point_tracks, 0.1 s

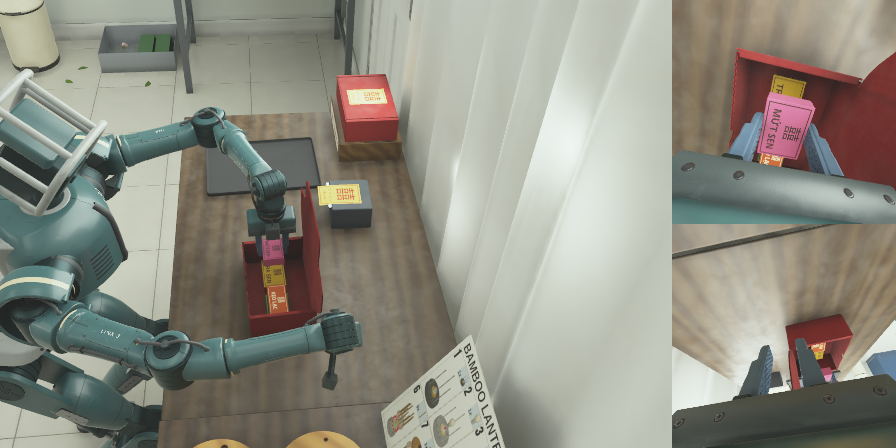R -20 243 1424, -13 24 96, -98 9 -15, 30. L -155 61 1671, -3 70 71, 99 -9 13, 49. Base. Camera 1341, 3 -71 -71
0: (332.7, 335.8, 1.308)
1: (337.2, 339.0, 1.428)
2: (313.5, 341.7, 1.420)
10: (269.8, 212.6, 1.586)
11: (285.6, 246.6, 1.675)
12: (257.2, 249.3, 1.666)
base: (0.000, 0.000, 0.000)

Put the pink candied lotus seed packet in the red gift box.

10: (270.0, 216.7, 1.595)
11: (285.2, 250.3, 1.684)
12: (257.9, 252.8, 1.676)
